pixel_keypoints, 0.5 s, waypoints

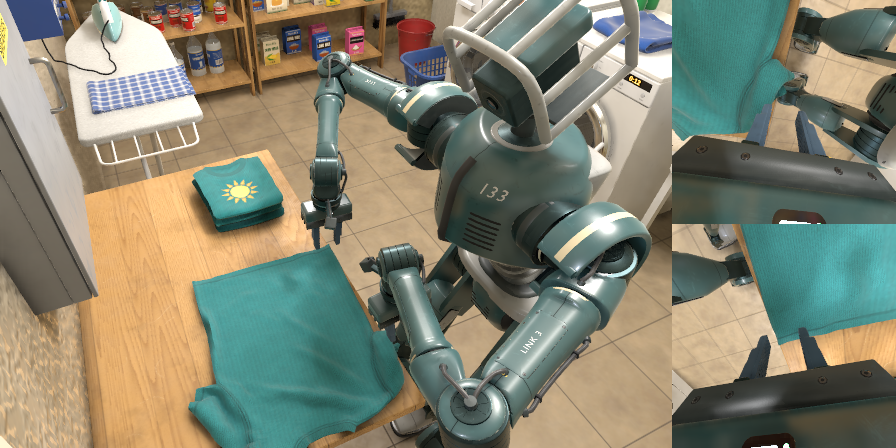R -22 42 1248, -1 74 67, -94 22 -26, 40. L 129 211 1022, 11 69 71, 89 -39 23, 34. Base. Camera 928, 0 -74 -68

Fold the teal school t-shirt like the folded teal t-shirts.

R491468506500521505480528506 L565603508571641515558670500 B500500500
